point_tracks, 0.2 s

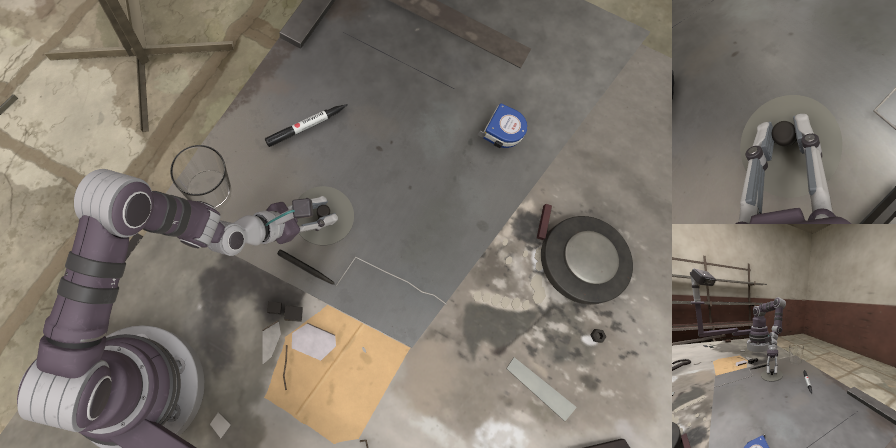R -22 -19 817, 65 -20 73, 51 82 -24, 21. Camera 801, 4 -29 -95
0: (264.0, 226.2, 0.729)
1: (314.8, 200.3, 0.822)
2: (327.8, 221.3, 0.812)

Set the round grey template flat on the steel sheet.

0: (264.2, 226.5, 0.730)
1: (310.9, 194.4, 0.826)
2: (331.8, 228.0, 0.810)
